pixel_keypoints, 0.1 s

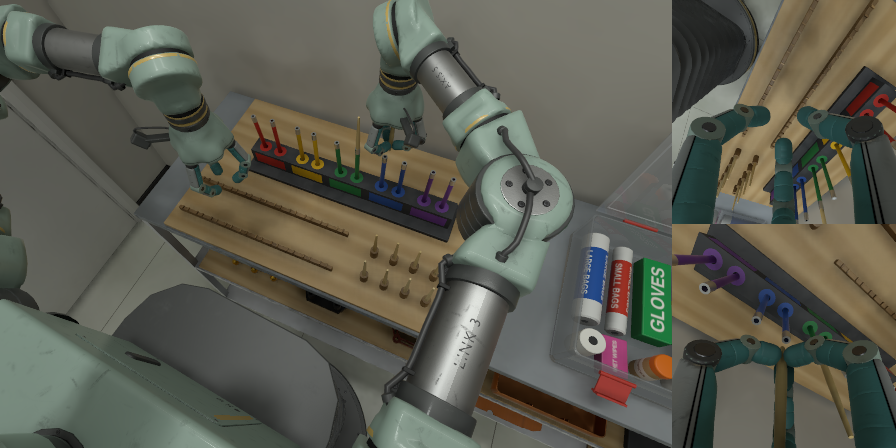R 102 -147 695, 4 47 88, -95 -26 18, 4, tips 0 -11 132, 8 4 131, -8 5 131. L -203 -83 656, 4 46 88, -58 -71 40, 30, tips 0 23 146, 20 -12 147, -20 -12 147. Base. Camera 1565, -4 -46 -89

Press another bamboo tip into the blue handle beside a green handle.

R554317530552388527544385526t500506496i497496497m504495496 L362361499381415501394445498i500500500m500501500 B500500500
